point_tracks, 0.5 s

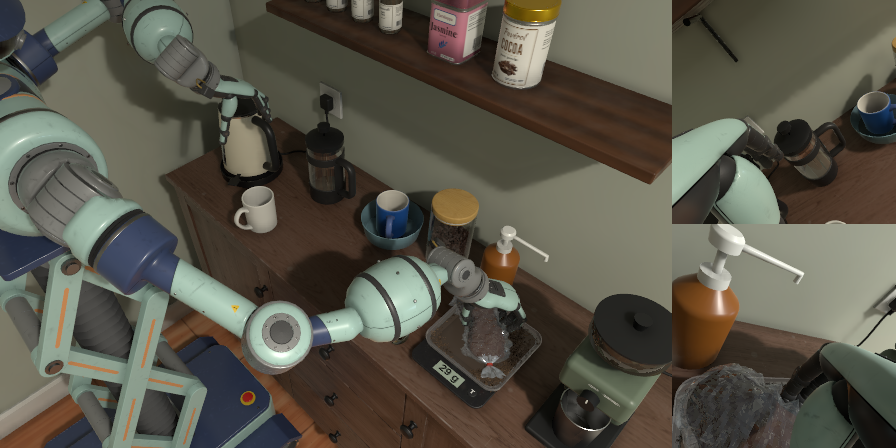R 302 186 1035, 4 70 71, 99 -10 5, 52, tips 16 2 124, 21 67 126, 4 70 127, -13 80 122. L -194 -206 1125, 4 71 70, -73 50 -46, 96, tips 15 12 123, 21 -106 124, 4 -106 125, -13 -107 122. Camera 950, -4 -71 -70
0: (498.9, 279.4, 0.950)
1: (469.9, 319.3, 1.034)
2: (505.6, 315.2, 1.037)
3: (0.016, 0.002, 0.124)
4: (0.021, 0.067, 0.126)
5: (0.004, 0.070, 0.127)
6: (-0.013, 0.080, 0.122)
10: (235.0, 76.2, 1.040)
11: (222.2, 138.4, 1.098)
12: (266.1, 116.0, 1.152)
13: (0.015, 0.012, 0.123)
14: (0.021, -0.106, 0.124)
15: (0.004, -0.106, 0.125)
16: (-0.013, -0.107, 0.122)

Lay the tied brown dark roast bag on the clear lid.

0: (496.8, 286.1, 0.964)
1: (472.1, 324.5, 1.048)
2: (499.7, 321.3, 1.050)
3: (0.015, 0.014, 0.124)
4: (0.021, 0.061, 0.126)
5: (0.004, 0.065, 0.125)
6: (-0.012, 0.079, 0.122)
10: (234.8, 76.2, 1.040)
11: (222.2, 138.4, 1.098)
12: (266.0, 115.9, 1.152)
